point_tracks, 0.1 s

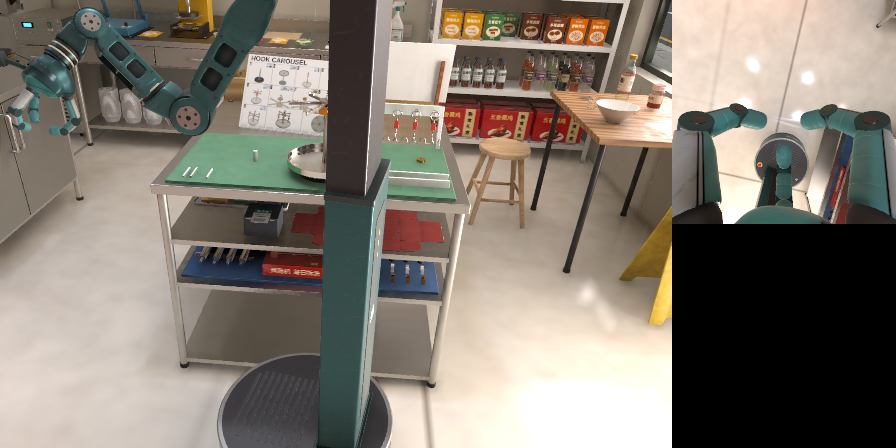R -632 -201 1144, -43 82 38, 31 -26 91, 42, tips 0 -30 137, 25 15 137, -26 15 137. Base. Camera 1558, 4 -87 -49
0: (49.2, 75.9, 1.099)
1: (24.1, 129.8, 1.116)
2: (48.2, 126.8, 1.173)
3: (0.000, -0.030, 0.137)
4: (0.025, 0.015, 0.137)
5: (-0.026, 0.015, 0.137)
base: (0.000, 0.000, 0.000)

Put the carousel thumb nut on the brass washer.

0: (52.3, 74.6, 1.095)
1: (26.7, 128.5, 1.112)
2: (50.6, 125.5, 1.170)
5: (-0.025, 0.014, 0.137)
base: (-0.032, 0.000, -0.004)
